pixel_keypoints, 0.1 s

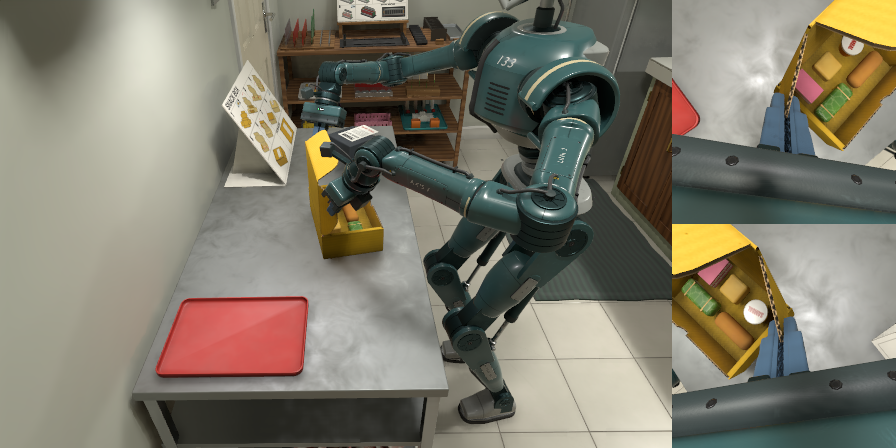R -54 -199 1253, -22 97 7, -89 -23 38, 3. L -3 -34 1016, -36 43 83, 73 -43 54, 3. Base. Camera 1533, -4 -81 -58

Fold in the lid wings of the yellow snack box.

R497327494487393495479389500 L527428514505469509497478503 B500500500
